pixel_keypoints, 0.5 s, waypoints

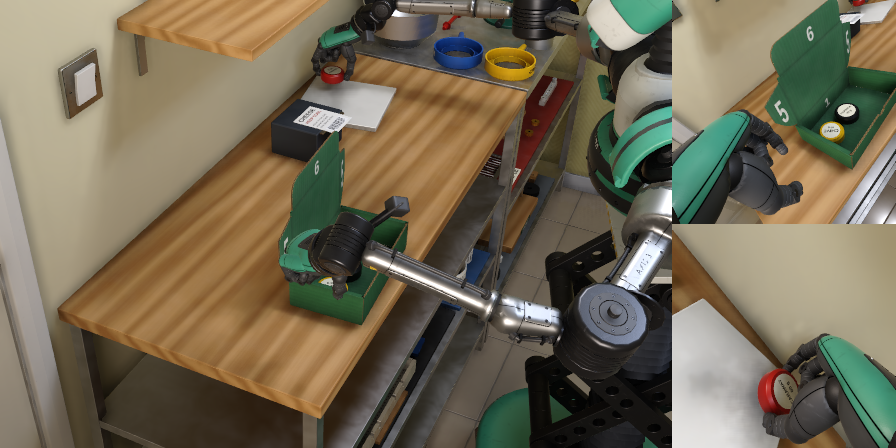R -8 -352 2126, -6 70 71, -98 -19 11, 33, tips 15 14 124, 15 79 125, 6 44 65, -10 41 57, -21 41 52. L -14 86 1356, 14 64 75, 63 53 -57, 22, tips 15 -21 124, 15 -73 125, 7 -43 74, -10 -40 66, -22 -39 60. Base. Camera 1863, 2 -81 -59

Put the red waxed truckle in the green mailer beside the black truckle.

R512202448516272451500268450t500514498i501486498m500501498r499503498l500500500 L477508500497596501482574499t500499500i500499500m500500500r500500499l500500500 B500500500
